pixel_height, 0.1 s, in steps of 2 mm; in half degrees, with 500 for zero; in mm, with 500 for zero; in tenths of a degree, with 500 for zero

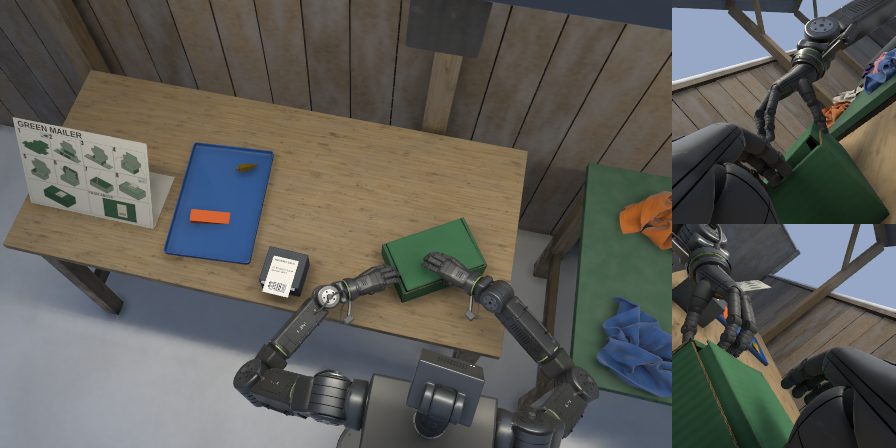R 239 1690 649, -38 82 43, -72 -56 42, 76, tips 15 -6 104, 18 82 105, 3 83 105, -11 83 102, -23 82 89. L 111 1723 626, 61 74 28, -70 67 -24, 44, tips 12 -11 104, 18 -67 105, 3 -69 105, -11 -68 103, -23 -70 92. Base. Camera 2594, -2 90 43, 100 2 0

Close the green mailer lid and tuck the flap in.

R435268459497500499498t496503500i500500500r500500500l500501499 L389284431499500502485t500500500i501508499m500516497r500500500l500500500 B500500500
